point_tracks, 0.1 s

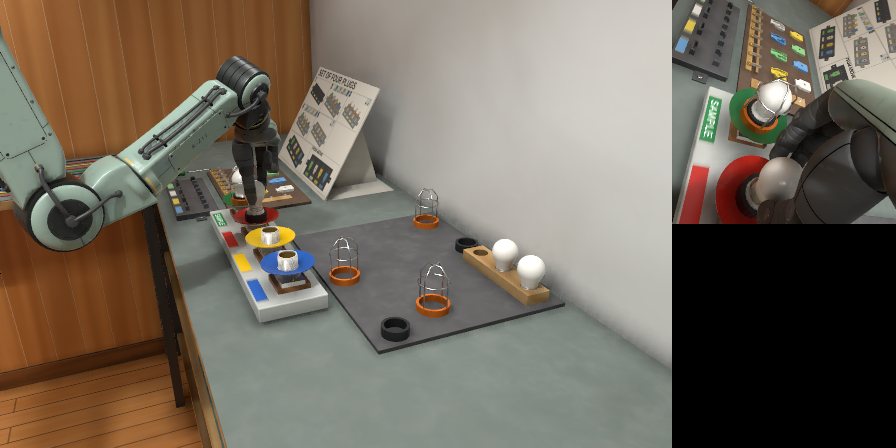R -163 -67 1143, 2 92 39, 3 -39 92, 36, tips 19 28 149, 31 83 150, 9 83 150, -14 52 68. Base. Camera 512, -3 -92 -39
0: (248.1, 130.0, 1.095)
1: (250.6, 194.4, 1.117)
2: (255.1, 184.7, 1.169)
3: (0.019, 0.028, 0.149)
4: (0.031, 0.083, 0.150)
5: (0.009, 0.083, 0.150)
6: (-0.014, 0.052, 0.068)
base: (0.000, 0.000, 0.000)

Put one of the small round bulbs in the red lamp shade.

0: (248.2, 130.5, 1.096)
1: (248.6, 193.4, 1.126)
2: (258.4, 186.5, 1.161)
3: (0.020, 0.040, 0.146)
4: (0.031, 0.078, 0.149)
5: (0.008, 0.078, 0.149)
